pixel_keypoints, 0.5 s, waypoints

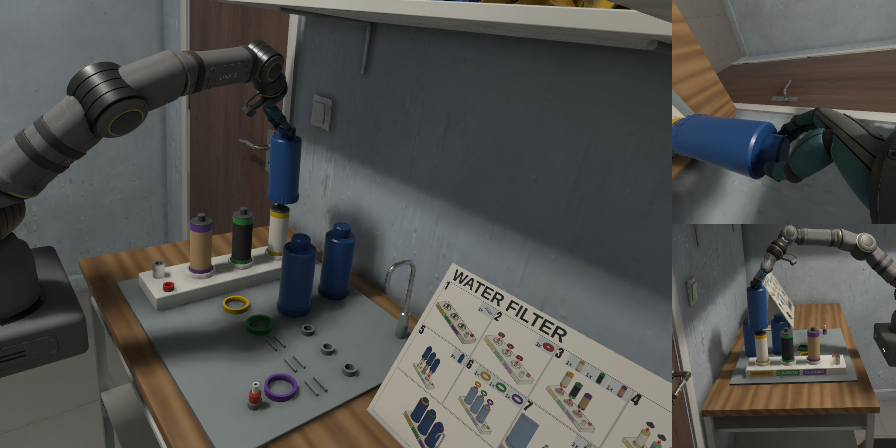R -119 -223 1070, 44 67 60, -47 -40 79, 35, tips 13 16 104, 20 64 105, 6 64 105. Base. Camera 608, 12 -91 -39

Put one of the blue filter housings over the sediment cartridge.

R421355535450417537443410526t501519496i499489498m500490497 B500500500
